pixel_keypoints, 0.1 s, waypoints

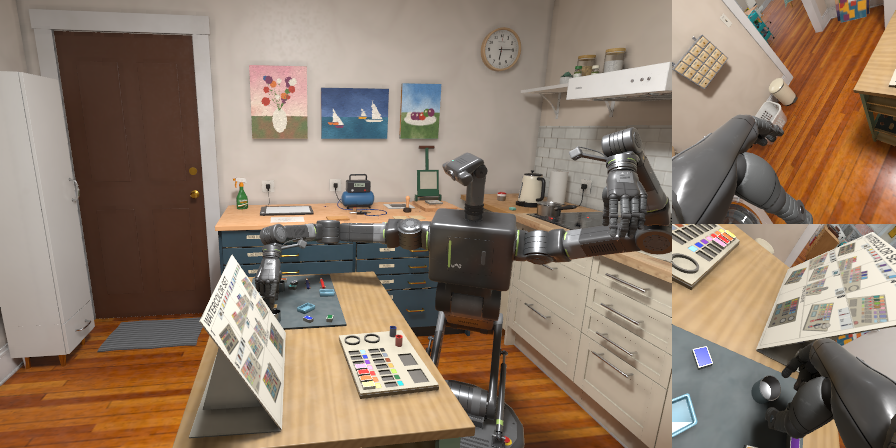R -203 252 1326, 1 97 23, -5 23 -97, 28, tips 15 17 124, 15 76 125, 6 44 74, -10 40 66, -21 39 59. L 674 7 986, -1 97 23, 39 -21 90, 96, tips 15 12 123, 21 -106 124, 4 -106 125, -13 -107 122, -28 -104 102. Base. Camera 632, 0 -97 -23

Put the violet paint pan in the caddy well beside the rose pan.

R417561521419607521417616521t500500500i500500500m500500499r500500500l500500500 L780430500767495500777511500 B500500500
